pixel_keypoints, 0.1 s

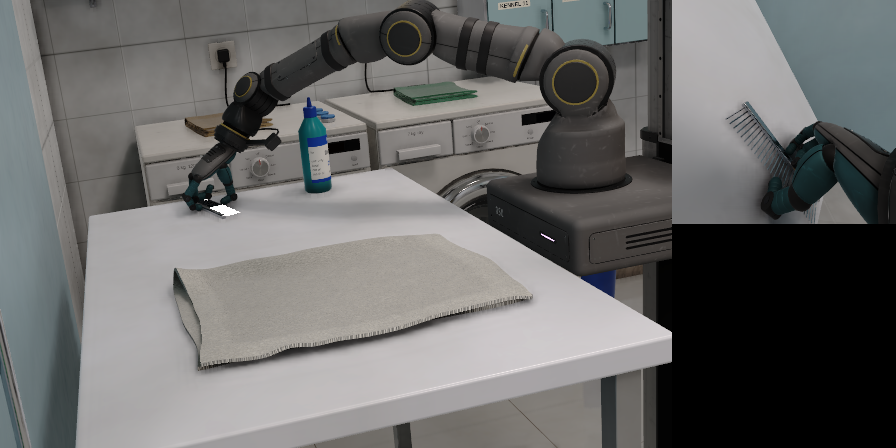R -220 -26 1528, 2 91 40, -86 22 -46, 21, tips 13 16 91, 14 63 91, 5 36 62. Camera 374, -10 -96 -28

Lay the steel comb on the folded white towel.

R370381500t500500500i500498500m500500499
